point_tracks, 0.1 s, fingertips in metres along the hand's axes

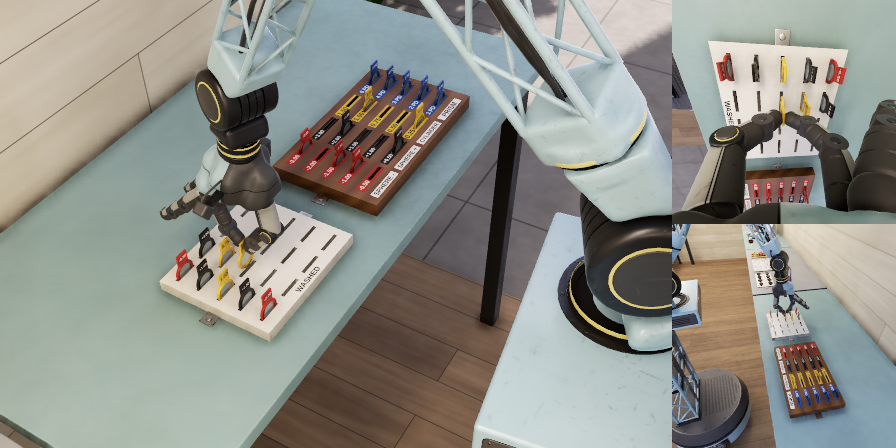R -139 20 1308, -4 68 73, -85 -41 34, 0, tips 0 -13 176, 30 121 161, 0 9 177, -30 123 159. Camera 996, -4 -73 -69
0: (239.9, 178.8, 1.220)
1: (248.1, 239.0, 1.304)
2: (237.3, 233.4, 1.311)
3 thumb: (0.000, -0.013, 0.176)
4 index: (0.030, 0.121, 0.161)
5 middle: (0.000, 0.009, 0.177)
6 ring: (-0.030, 0.123, 0.159)

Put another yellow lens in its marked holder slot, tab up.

0: (241.0, 160.8, 1.205)
1: (249.1, 222.8, 1.289)
2: (238.2, 217.2, 1.296)
3 thumb: (0.000, -0.005, 0.172)
4 index: (0.030, 0.113, 0.167)
5 middle: (0.000, -0.004, 0.172)
6 ring: (-0.030, 0.116, 0.165)
